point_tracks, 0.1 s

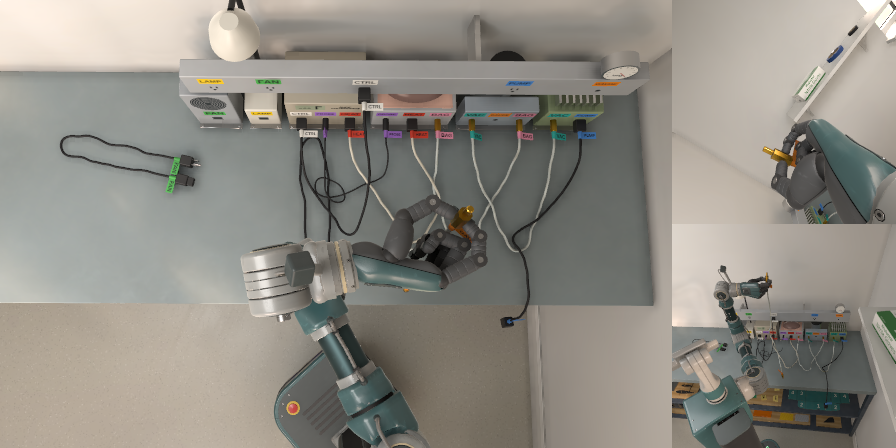R 142 -14 568, 67 -74 11, 74 66 -8, 1, tips 21 37 105, 22 61 107, 6 45 63, -10 43 56, -22 42 51. Base. Camera 2125, 0 -13 -99
0: (392.2, 291.5, 0.555)
1: (456.2, 203.6, 0.569)
2: (470.9, 216.3, 0.567)
3: (0.021, 0.037, 0.105)
4: (0.022, 0.061, 0.107)
5: (0.006, 0.045, 0.063)
6: (-0.010, 0.043, 0.056)
7: (-0.022, 0.042, 0.051)
base: (0.000, 0.000, 0.000)

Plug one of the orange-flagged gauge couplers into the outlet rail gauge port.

0: (391.5, 291.4, 0.555)
1: (456.0, 203.8, 0.569)
2: (469.8, 215.8, 0.567)
3: (0.022, 0.052, 0.097)
4: (0.021, 0.045, 0.097)
6: (-0.010, 0.042, 0.056)
7: (-0.021, 0.041, 0.051)
base: (-0.033, -0.037, -0.014)
